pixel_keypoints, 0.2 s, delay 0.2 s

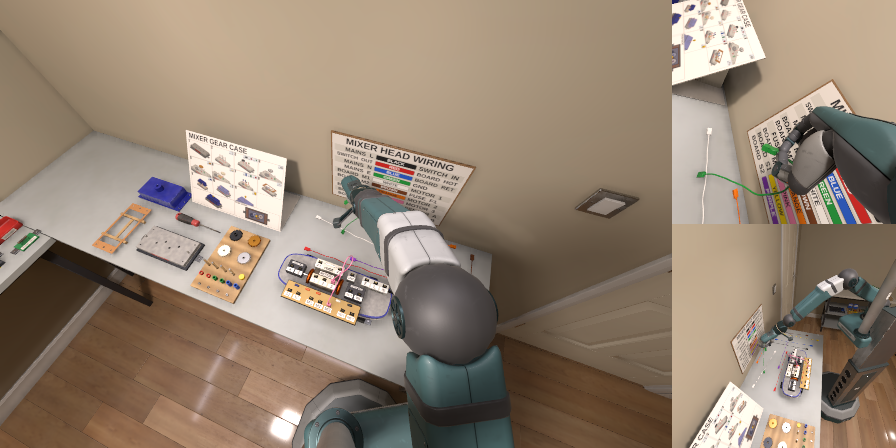R 52 -78 839, 13 29 95, -32 -90 31, 0, tips 18 40 107, 19 51 108, 7 46 62. Base. Head 82 58. Camera 930, 0 -53 -85

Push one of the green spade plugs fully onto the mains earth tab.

R532473522538493519534485518t502515491i503486490m500500500 B500500500
